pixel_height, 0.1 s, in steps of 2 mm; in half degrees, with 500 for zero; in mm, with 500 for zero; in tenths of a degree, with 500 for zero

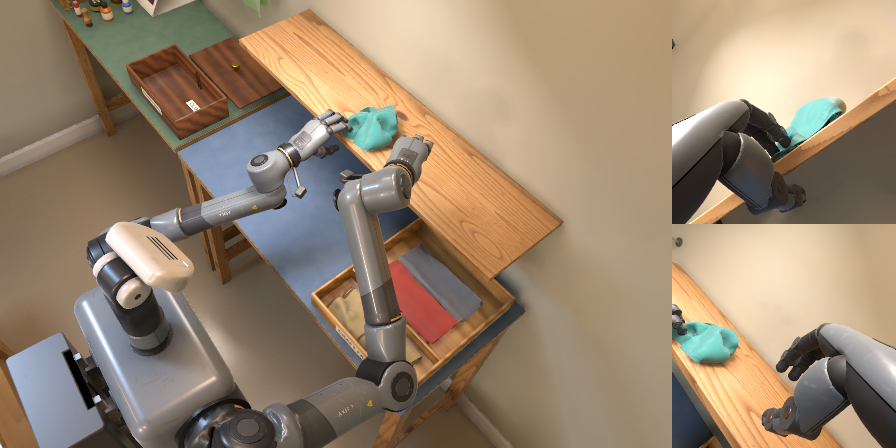R 189 926 794, 18 90 40, 38 -43 82, 46, tips 17 16 124, 26 78 125, 6 78 125, -15 78 121. L 63 1068 999, 64 53 55, -40 85 -35, 46, tips 17 -16 124, 26 -78 125, 6 -78 125, -15 -78 121. Base. Camera 2259, 4 82 57, 100 -5 0

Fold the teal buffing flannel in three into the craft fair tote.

R403164667500500500499t500500500i500500500m500500500r500500500 L338138594500500500499t500500500i500500500r500500500 B500500500
